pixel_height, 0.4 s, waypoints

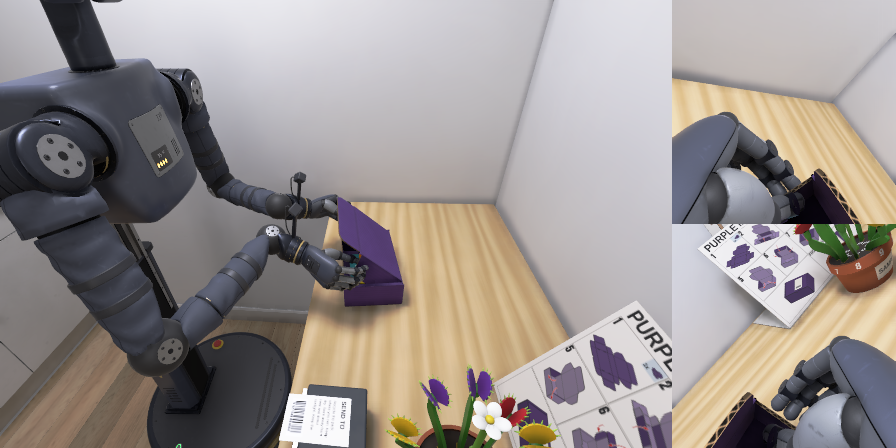R 36 523 571, 86 38 35, 35 6 -93, 11, tips 15 33 124, 18 60 125, 3 59 125, -13 59 121, -27 59 110. L 30 522 787, 88 37 -31, -30 -7 -95, 0, tips 17 -39 125, 20 -54 125, 5 -54 125, -12 -52 121, -28 -51 110. Base. Camera 660, -2 57 82, 100 4 0

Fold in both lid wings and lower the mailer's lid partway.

R348267155497498503505t501498501i503503500m500504500r500503501l500505500 L353215138500500500500t499491497i500503499m500502499r501500500l500500500 B500500500
